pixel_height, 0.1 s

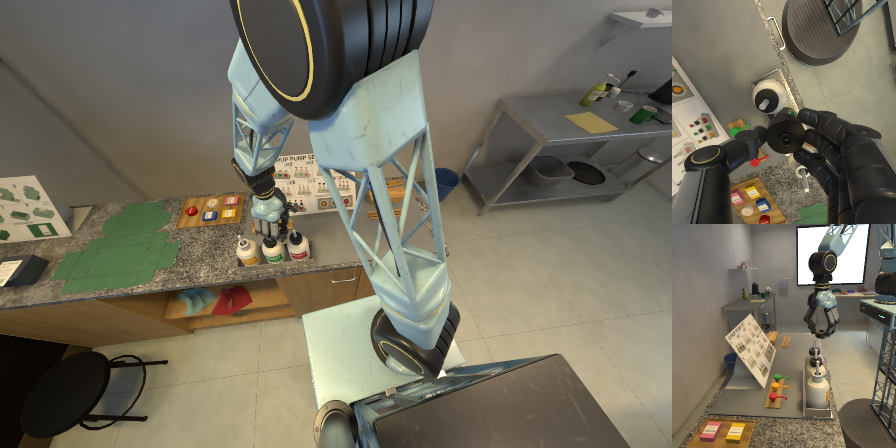R -202 665 459, 4 100 -1, -35 1 -94, 46, tips 0 -33 175, 30 26 177, 0 36 179, -30 25 177. Base. Camera 940, 0 81 58, 100 0 0

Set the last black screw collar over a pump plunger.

R263227283498459501485t500508498i500500500m500488498r500500500 B500500500
